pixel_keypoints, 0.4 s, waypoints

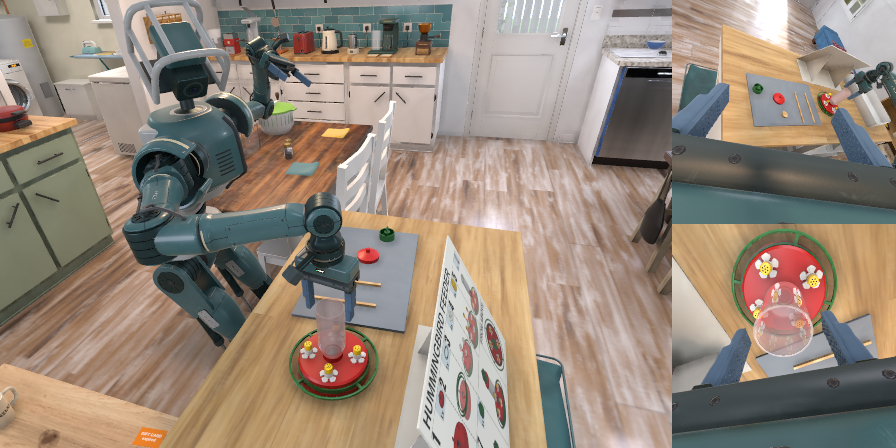R -13 163 781, 4 86 51, -89 -20 41, 76. L -129 -463 1285, 67 64 -36, -57 13 -81, 110. Base. Camera 718, -4 -85 -53

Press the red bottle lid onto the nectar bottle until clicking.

R495507597525579598481584559 L436256500 B500500500
